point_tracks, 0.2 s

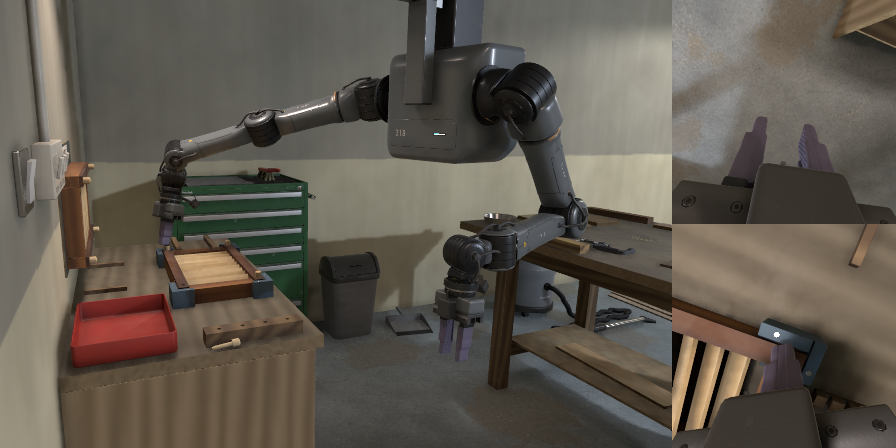R -544 54 1606, -15 99 0, -81 -12 57, 0. L 245 266 1059, -8 99 11, -56 -14 82, 35. Base. Camera 458, 2 -98 -20
0: (168.7, 202.7, 1.606)
1: (165.2, 240.6, 1.600)
2: (161.3, 239.7, 1.612)
10: (458.7, 294.3, 1.046)
11: (442.7, 345.9, 1.081)
12: (462.3, 354.8, 1.036)
base: (0.000, 0.000, 0.000)

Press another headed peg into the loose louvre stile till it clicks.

0: (170.0, 205.8, 1.607)
1: (166.5, 243.7, 1.601)
2: (162.5, 242.7, 1.613)
10: (459.8, 294.3, 1.045)
11: (443.9, 346.0, 1.080)
12: (463.5, 354.9, 1.036)
